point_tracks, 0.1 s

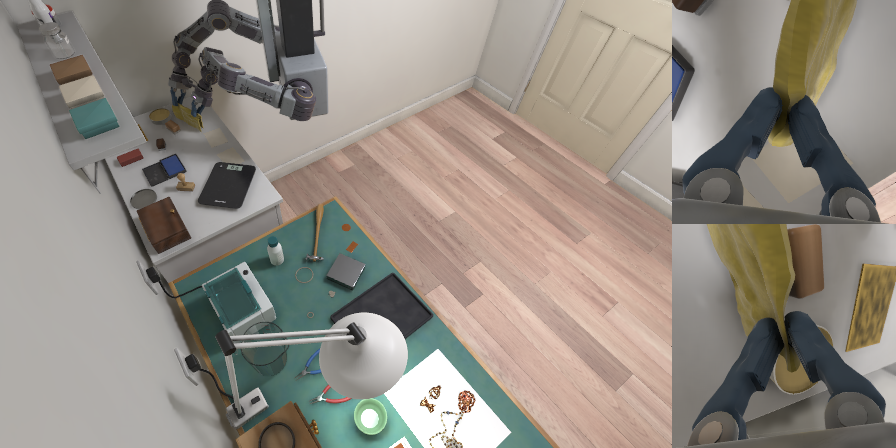R -683 -519 1673, -23 91 34, -45 21 -87, 2. L -587 -464 1630, -49 72 50, 47 -26 84, 1. Base. Camera 1182, -1 -59 -81
0: (178.9, 73.1, 1.632)
1: (178.3, 102.4, 1.682)
2: (174.2, 102.1, 1.663)
10: (204.0, 86.8, 1.570)
11: (196.8, 112.3, 1.639)
12: (192.9, 112.4, 1.621)
base: (0.000, 0.000, 0.000)

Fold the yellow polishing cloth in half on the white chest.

0: (178.9, 73.1, 1.632)
1: (178.6, 102.4, 1.684)
2: (173.8, 102.0, 1.661)
10: (204.0, 86.8, 1.570)
11: (196.7, 112.3, 1.639)
12: (193.0, 112.4, 1.622)
